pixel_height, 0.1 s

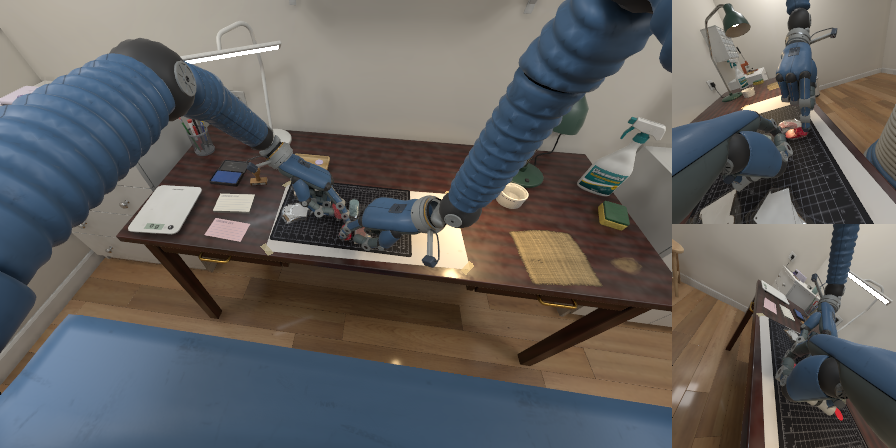R 119 680 489, -2 99 13, -83 -9 55, 0, tips 56 124 151, 50 175 193, 9 64 103, -19 60 95. L -63 698 622, 8 96 -28, -100 9 1, 0, tips 56 -124 151, 50 -176 193, 9 -65 103, -18 -60 95. Camera 704, 0 76 65, 100 0 0

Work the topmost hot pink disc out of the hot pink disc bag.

R374246021500500500500t500500500i500500500m500500500r500500500 L316216005500500500500t500500500i500500500m500500500r500500500
